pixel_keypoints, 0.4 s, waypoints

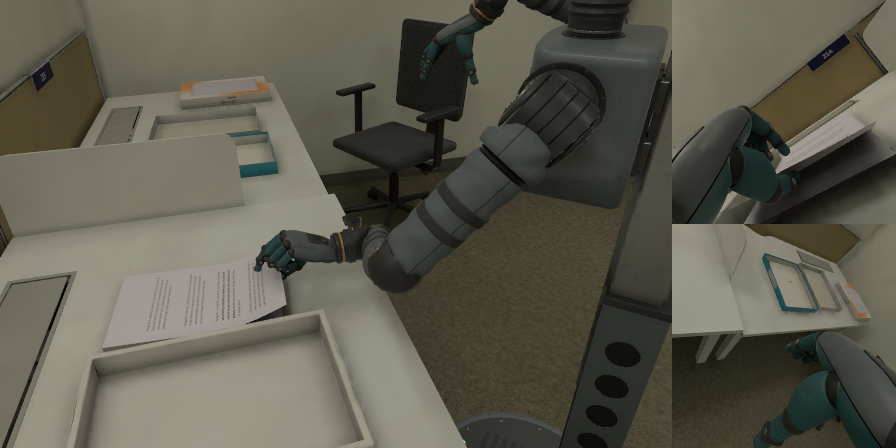R 251 -330 1122, 4 86 50, -85 -24 47, 96, tips 15 -12 123, 21 106 124, 4 106 125, -13 107 122, -28 104 102. L -133 91 969, -73 65 21, 66 58 48, 10, tips 15 -29 124, 15 -65 125, 6 -44 74, -10 -40 67, -21 -39 60. Camera 1369, -3 -86 -51

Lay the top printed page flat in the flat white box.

R615194500636283500587275500t500500500 L475509500434573498427563502t500495500i500506500m500501500r500500499l499500500
